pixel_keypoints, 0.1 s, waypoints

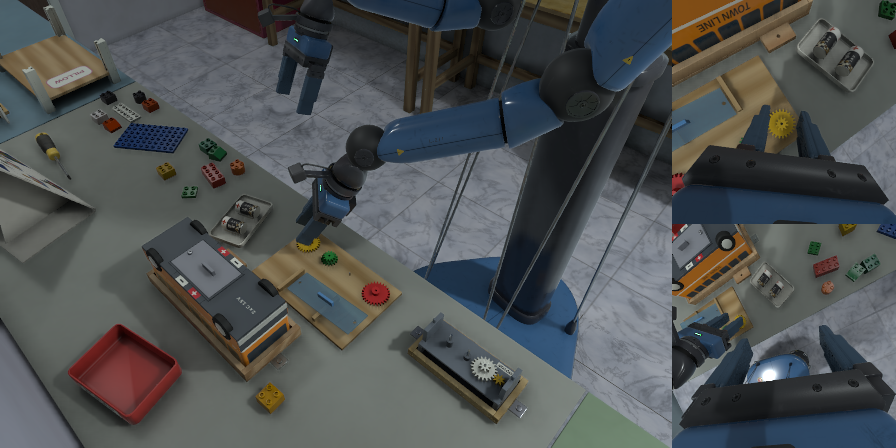R -82 -247 987, -29 83 47, -45 -55 70, 94. L -59 10 974, -51 61 61, -5 -73 68, 39. Base. Camera 1568, -4 -68 -73

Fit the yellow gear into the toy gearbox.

R474218500 L501452509469498506470527510 B500500500
